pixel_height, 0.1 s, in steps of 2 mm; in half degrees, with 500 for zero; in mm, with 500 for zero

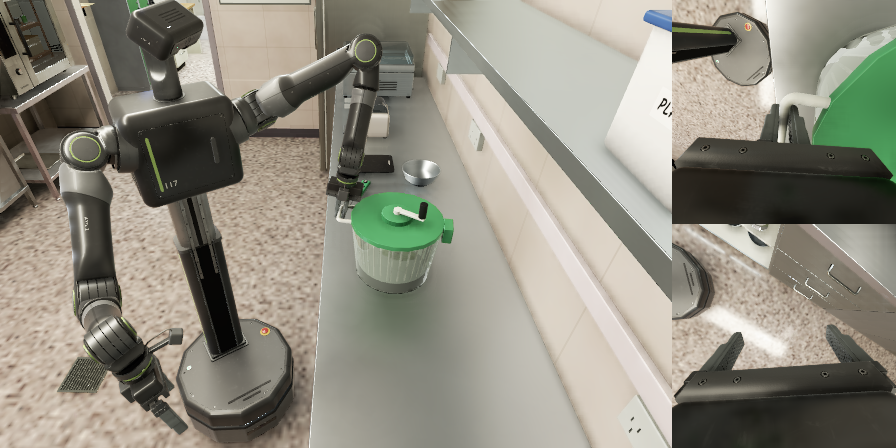R -330 788 429, 31 95 -5, 53 -22 -82, 110. L 12 787 1082, -15 99 -3, 97 15 -17, 11. Camera 1888, 0 61 79, 100 0 0

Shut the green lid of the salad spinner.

R173404550 L340214548499501500496
